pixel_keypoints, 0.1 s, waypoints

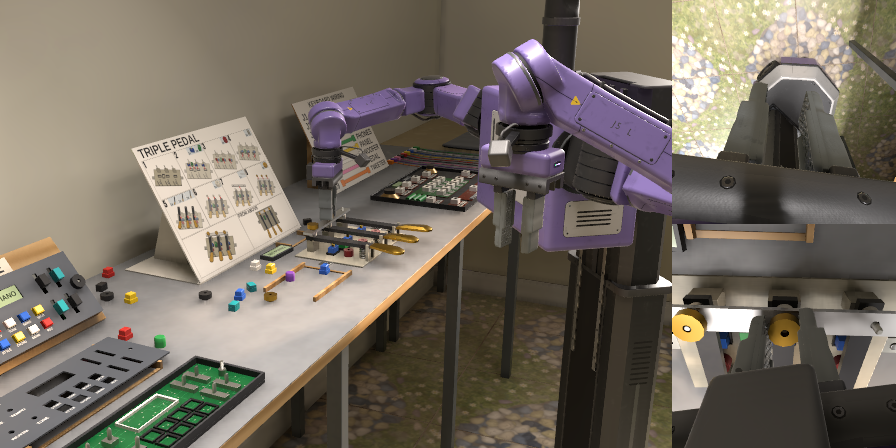R -19 -26 1859, 1 96 29, 24 -29 93, 25. L 236 20 1057, 0 95 30, -76 -19 62, 27. Base. Camera 597, 0 -96 -30

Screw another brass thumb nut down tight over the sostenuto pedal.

R491407500490484507492481494 L685386500663515500694526499 B500500500
